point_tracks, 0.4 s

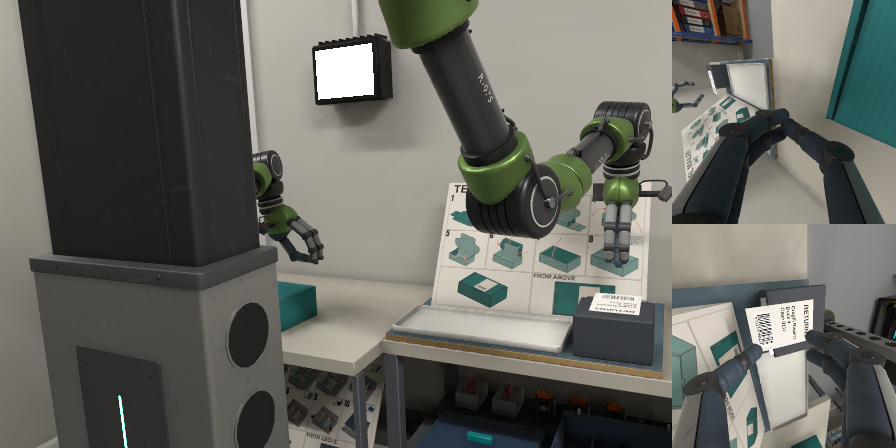R 502 57 1020, -12 98 -14, -48 -18 -86, 47, tips 0 -33 145, 12 32 147, -12 32 146. L -49 74 1285, 68 68 -26, -47 69 55, 0, tips 0 5 145, 12 -3 146, -12 -3 146. Base. Camera 418, -6 -99 -16
0: (619.9, 189.5, 1.037)
1: (617.9, 257.6, 1.049)
2: (615.8, 252.6, 0.991)
3: (0.000, -0.033, 0.145)
4: (0.012, 0.032, 0.147)
5: (-0.012, 0.032, 0.146)
10: (278.0, 219.5, 1.317)
11: (311.1, 258.7, 1.290)
12: (315.1, 252.8, 1.280)
13: (0.000, 0.005, 0.145)
14: (0.012, -0.003, 0.146)
15: (-0.012, -0.003, 0.146)
base: (0.000, 0.000, 0.000)

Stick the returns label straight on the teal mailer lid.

0: (618.2, 198.6, 1.045)
1: (616.3, 266.0, 1.057)
2: (614.1, 261.8, 0.999)
3: (0.000, -0.033, 0.146)
5: (-0.012, 0.031, 0.147)
10: (277.9, 219.5, 1.317)
11: (311.0, 258.7, 1.291)
12: (315.0, 252.8, 1.280)
13: (0.000, 0.004, 0.144)
14: (0.012, -0.002, 0.145)
15: (-0.012, -0.002, 0.145)
